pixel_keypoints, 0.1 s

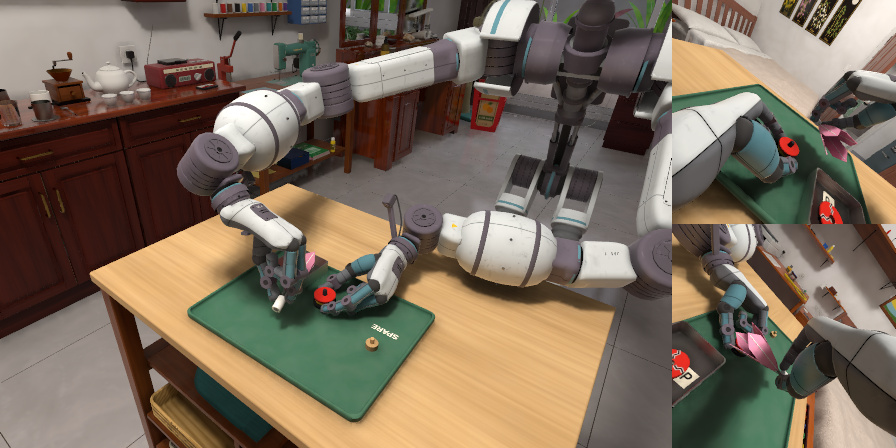R -95 119 736, 4 97 25, 88 8 -46, 0, tips 22 44 152, 24 74 154, 9 55 79. L -13 144 813, -90 42 12, -12 -49 86, 20, tips 25 -29 153, 24 -84 155, 9 -56 78. Camera 548, 3 -87 -50

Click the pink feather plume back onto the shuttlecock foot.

R437502496444597507452599503t502513496i502487496m500500500 L548577503491609497492621513t504453481i508547478m500500500
